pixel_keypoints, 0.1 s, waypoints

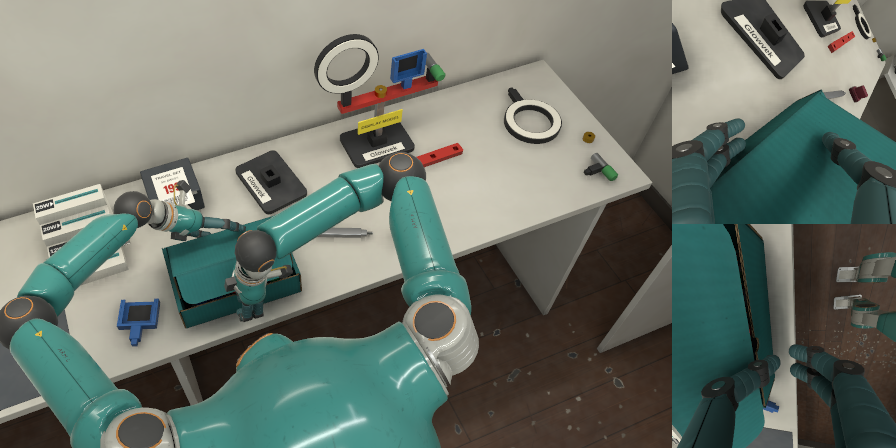R -186 160 1365, -20 48 85, 37 84 -39, 9, tips 0 -13 145, 12 13 146, -12 14 147. L -252 11 1486, 60 16 79, 80 -4 -60, 85, tips 0 52 146, 12 -51 147, -12 -51 147. Base. Camera 1307, 0 -59 -81

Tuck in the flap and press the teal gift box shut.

R412580509404605509410628507t500499501i500500500m500500501 L345494498405507497370508500t500500500i500500500m500500500 B500500500
